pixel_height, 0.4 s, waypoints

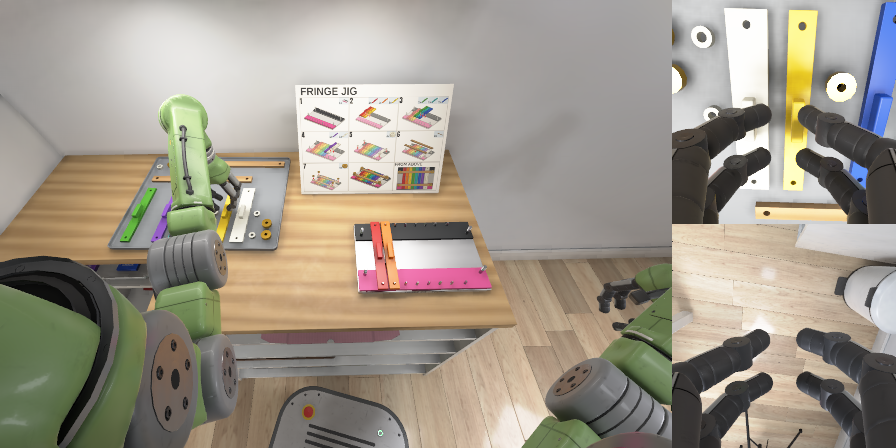R 563 561 190, 0 100 0, -20 0 98, 18, tips 18 -17 147, 18 17 146, -18 17 146, -18 -17 146. L -303 586 507, 1 100 -1, -100 1 1, 18, tips 18 17 147, 18 -17 147, -18 -17 147, -18 17 147. Base. Camera 656, 0 81 59, 100 0 0

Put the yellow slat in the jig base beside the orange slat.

R620314094500500500501i500500500m500500500r500500500 L219200064501500501500t500500500i500500500m500500500r500500500 B500500500
